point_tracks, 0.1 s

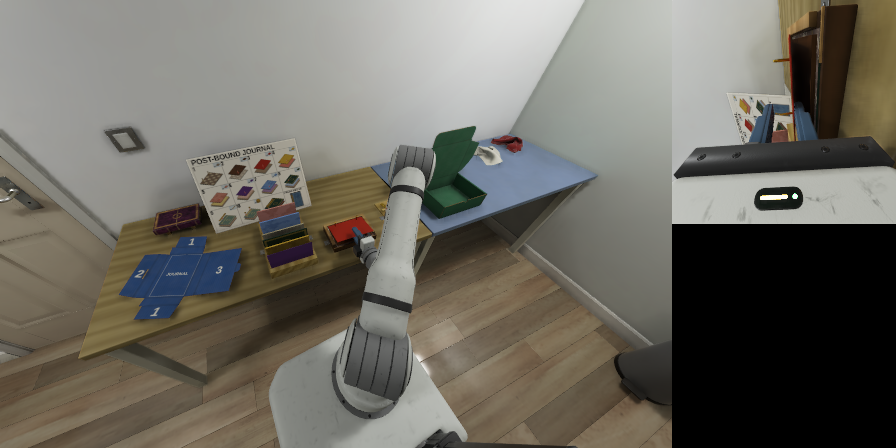R 78 37 918, -36 -57 74, 6 77 63, 26. Base. Camera 758, 0 -69 -72
0: (367.8, 251.6, 0.830)
1: (354.0, 227.8, 0.903)
2: (354.0, 236.3, 0.932)
base: (0.000, 0.000, 0.000)

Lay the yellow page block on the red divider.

0: (367.8, 251.6, 0.829)
1: (353.9, 227.3, 0.901)
2: (354.0, 236.8, 0.934)
